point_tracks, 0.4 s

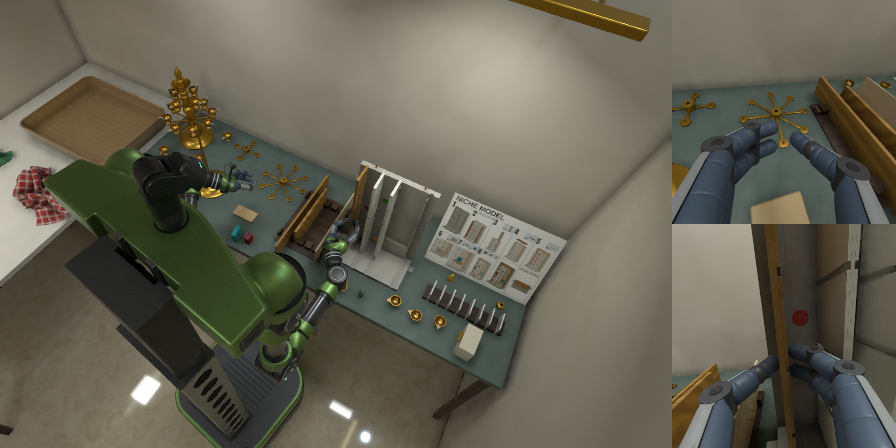R 57 -5 1574, 52 -72 46, 86 46 -25, 9, tips 0 -13 145, 12 13 147, -12 13 146. L -337 -174 1665, 59 -18 79, 69 61 -38, 13, tips 0 15 146, 12 -14 146, -12 -14 146. Base. Camera 2276, 6 -56 -83
0: (333.8, 245.5, 1.518)
1: (347.0, 219.8, 1.577)
2: (353.8, 223.3, 1.570)
3: (0.000, -0.013, 0.145)
4: (0.012, 0.013, 0.147)
5: (-0.012, 0.013, 0.146)
10: (225.6, 181.9, 1.571)
11: (252.3, 181.3, 1.659)
12: (247.2, 176.6, 1.672)
13: (0.000, 0.015, 0.146)
14: (0.012, -0.014, 0.146)
15: (-0.012, -0.014, 0.146)
base: (0.000, 0.000, 0.000)

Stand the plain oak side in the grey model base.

0: (329.9, 251.7, 1.502)
1: (341.9, 224.6, 1.563)
2: (351.9, 230.0, 1.553)
3: (0.000, -0.021, 0.145)
4: (0.012, 0.020, 0.147)
5: (-0.012, 0.020, 0.146)
10: (225.5, 182.0, 1.571)
11: (252.3, 181.3, 1.659)
12: (247.1, 176.6, 1.671)
14: (0.012, -0.015, 0.146)
15: (-0.012, -0.015, 0.146)
